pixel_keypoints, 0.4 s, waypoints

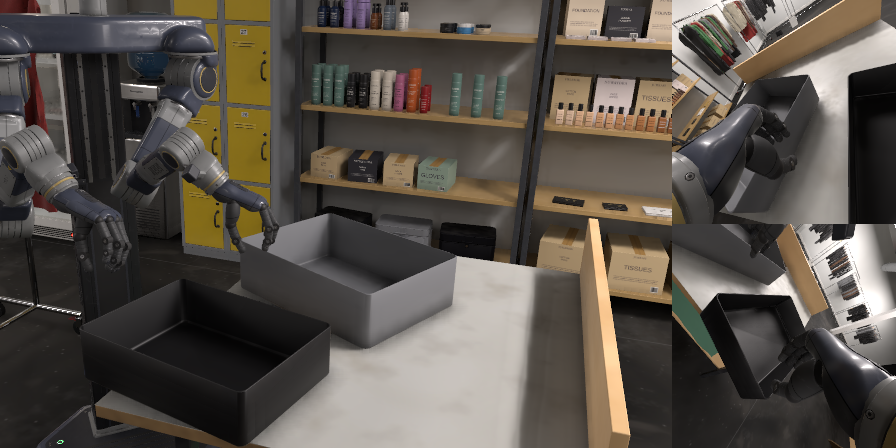R -414 71 1167, 4 100 5, 100 -4 -5, 32, tips 15 23 125, 21 69 125, 4 70 126, -12 71 121, -27 72 109. L -166 43 1332, 11 97 22, -99 12 -2, 31, tips 15 -24 124, 21 -70 126, 4 -70 125, -12 -70 121, -28 -72 109. Camera 654, 3 -94 -33

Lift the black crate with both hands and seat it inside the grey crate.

R265467485252571478280569489t500500500i500500500m500500499r499499501l500500501 L407453444399541458419547444t500500500m500501500r500500500l501501500
